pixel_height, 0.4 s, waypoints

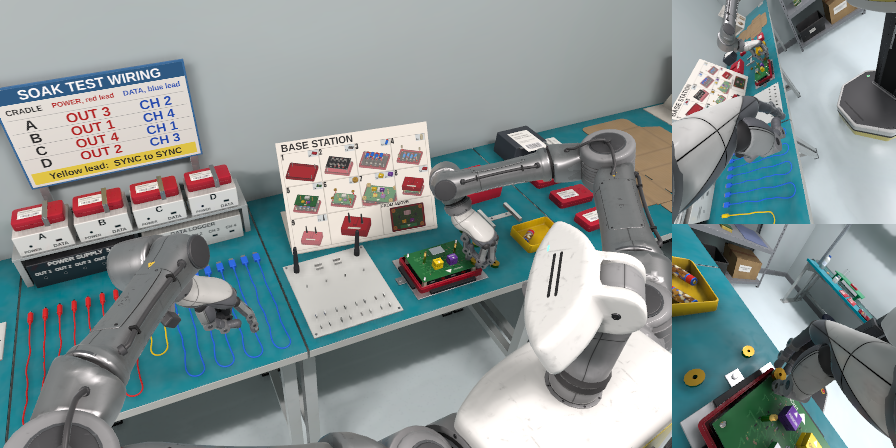R 342 943 973, 0 100 0, 74 0 -67, 16, tips 15 31 134, 26 64 136, 7 63 136, -11 43 71. L -224 767 598, -12 99 -8, -80 -14 -59, 0, tips 27 -85 102, 31 -119 131, 6 -44 70, -11 -41 63. Base. Camera 998, -1 65 76, 100 1 0

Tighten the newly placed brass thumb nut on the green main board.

R475258054500543500484t501513497i499496498m499495497r500500495 L216336231500500500500t500500500i500500500m501500499r500501501 B500500500
